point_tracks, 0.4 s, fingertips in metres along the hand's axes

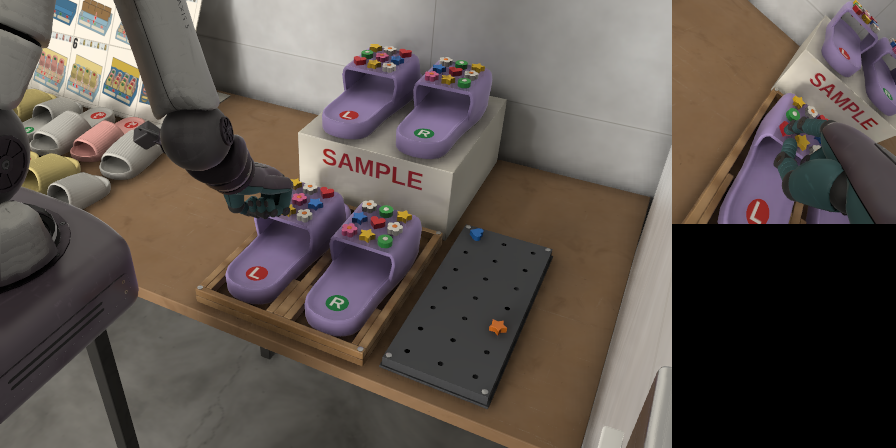R -117 8 956, -1 81 58, 46 -51 72, 0, tips 32 78 94, 30 118 118, 6 40 64, -10 38 58, -22 38 54. Base. Camera 656, 0 -80 -59
0: (246.3, 154.7, 0.886)
1: (247.8, 232.8, 0.949)
2: (255.7, 225.4, 0.964)
3 thumb: (0.032, 0.078, 0.094)
4 index: (0.030, 0.118, 0.118)
5 middle: (0.006, 0.040, 0.064)
6 ring: (-0.010, 0.038, 0.058)
7 little: (-0.022, 0.038, 0.054)
base: (0.000, 0.000, 0.000)

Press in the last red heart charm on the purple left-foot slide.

0: (250.1, 142.8, 0.890)
1: (250.0, 222.9, 0.949)
2: (257.8, 216.1, 0.964)
4 index: (0.027, 0.105, 0.123)
5 middle: (0.006, 0.039, 0.064)
7 little: (-0.022, 0.038, 0.055)
